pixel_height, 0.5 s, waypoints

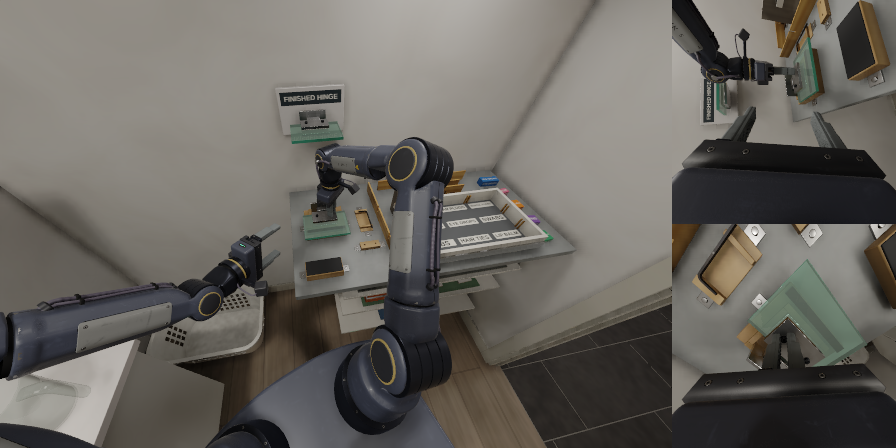R -16 579 581, 0 100 0, -47 0 -88, 9. L -165 482 371, 45 28 85, -14 96 -25, 80. Base. Head -29 48. Camera 655, 0 74 67, 100 0 0

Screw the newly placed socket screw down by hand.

R330211076500536500515 L274240173 B500500500
